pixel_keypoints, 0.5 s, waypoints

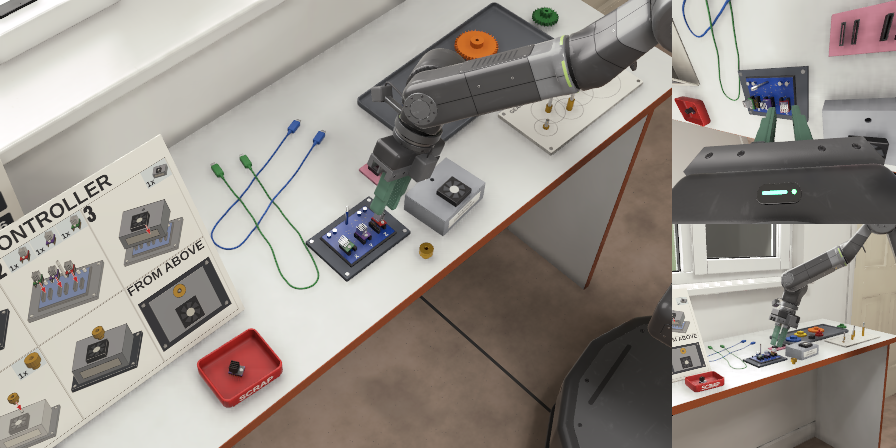R 76 -33 1499, -30 75 59, 69 -25 68, 22. Camera 1980, 0 -60 -80

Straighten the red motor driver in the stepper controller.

R569390508536488508554477508
